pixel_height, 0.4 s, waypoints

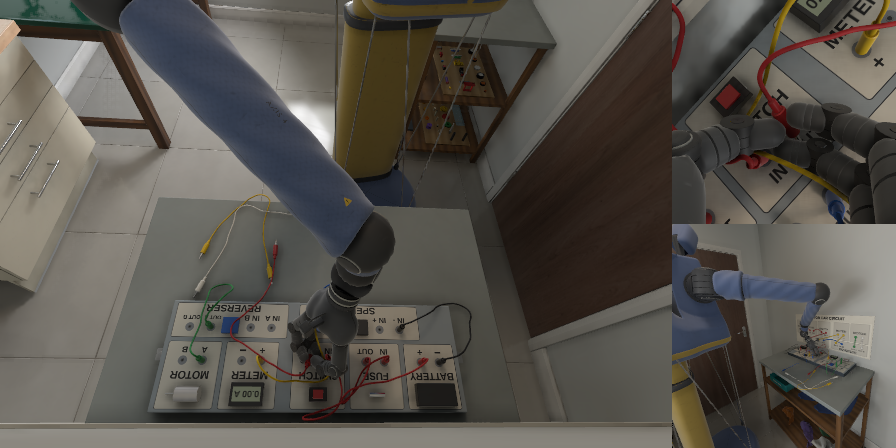R 6 739 117, -27 85 -44, -63 19 75, 0, tips 0 -11 160, 15 11 162, -15 2 158. Base. Camera 793, 7 86 51, 100 -8 0

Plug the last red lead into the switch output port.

R311357055505504494500t500506496i500492496m500500500 B500500500
